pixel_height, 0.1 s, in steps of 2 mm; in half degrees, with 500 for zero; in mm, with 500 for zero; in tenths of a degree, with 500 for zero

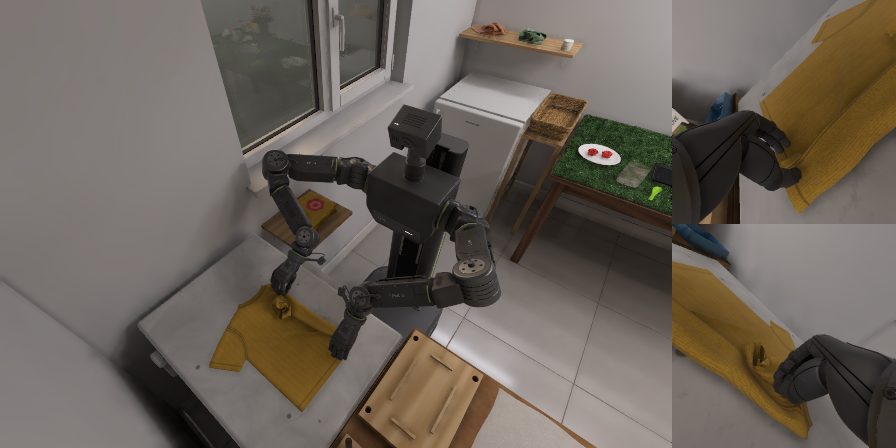R -199 948 594, -19 95 -24, -60 -31 -74, 0, tips 13 36 102, 17 45 104, 3 47 104, -11 48 102, -24 49 92. L -14 969 418, 0 100 1, 63 -1 78, 29, tips 13 -18 104, 18 -60 105, 3 -60 105, -11 -61 102, -23 -62 92. Base. Camera 1843, -2 72 69, 100 3 0

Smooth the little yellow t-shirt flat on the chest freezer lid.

R285291444497500502501t500504499i500498499m500498500r500495500l501495500 L340346434500500500498t500498500i500502500m500502500r500503500l500502500
